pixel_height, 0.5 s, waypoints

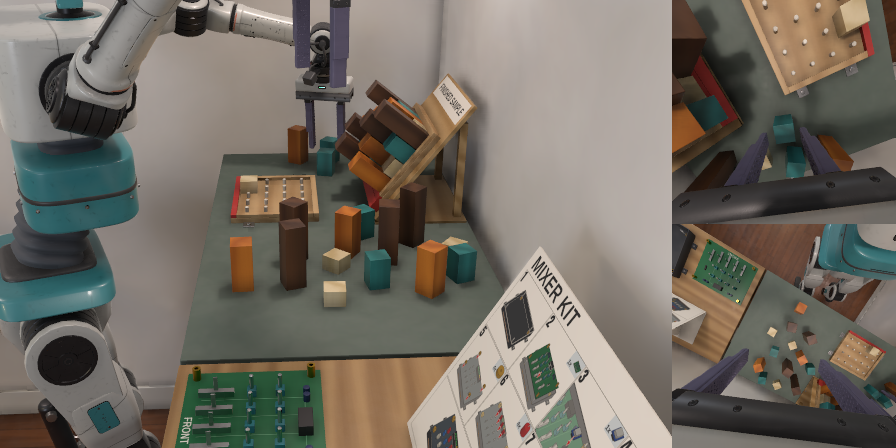R -24 283 1201, 0 100 0, -42 0 91, 128. L -20 596 1769, 3 99 11, -98 1 22, 58. Camera 675, 0 42 91, 100 -1 0

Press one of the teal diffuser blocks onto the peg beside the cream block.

R319068392 L325153050500500500460
